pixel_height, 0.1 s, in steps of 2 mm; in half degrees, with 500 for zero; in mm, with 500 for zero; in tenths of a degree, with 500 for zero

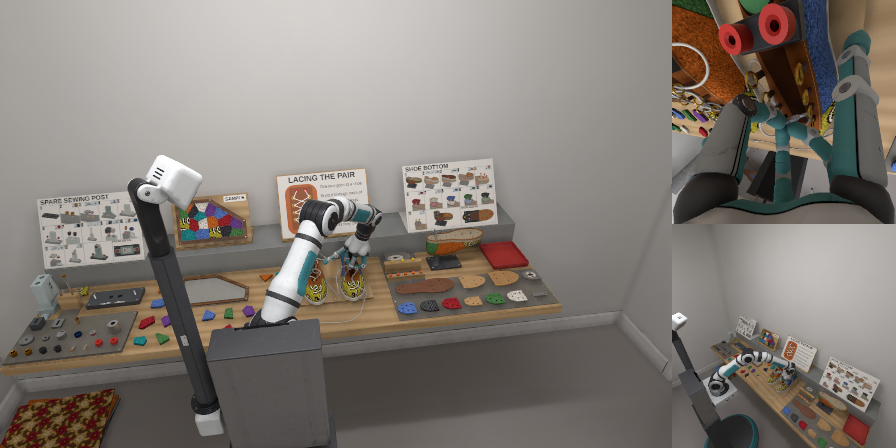R 0 1092 1428, -36 93 -3, 46 15 -88, 1, tips 0 -9 133, 95 -31 143, 7 8 133, -4 3 134, -100 -32 140. Base. Camera 1203, -3 53 85, 100 5 0

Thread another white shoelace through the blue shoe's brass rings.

R349266055501502498499t500505496i505499497m497497497r503498498l500500500 B500500500
